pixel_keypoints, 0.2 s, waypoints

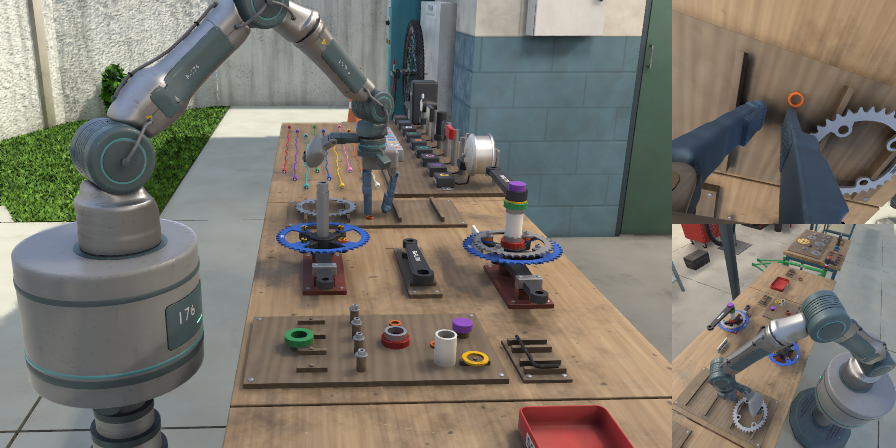R 85 -36 1689, 0 95 31, -100 2 -4, 24. Base. Camera 513, 0 -95 -32

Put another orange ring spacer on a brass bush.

R536409486544482486526483486
